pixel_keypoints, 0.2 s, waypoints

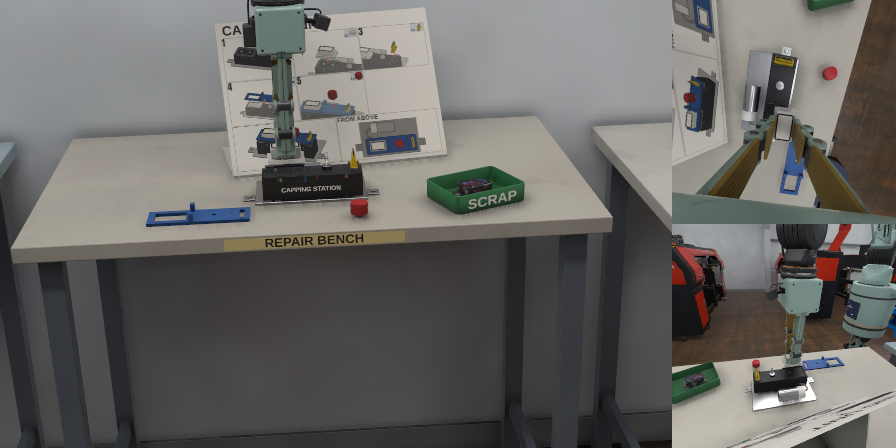R -89 -146 1949, 3 93 36, 9 35 -93, 30. Camera 702, -4 -93 -37

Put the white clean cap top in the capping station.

R443276510447373503447378518
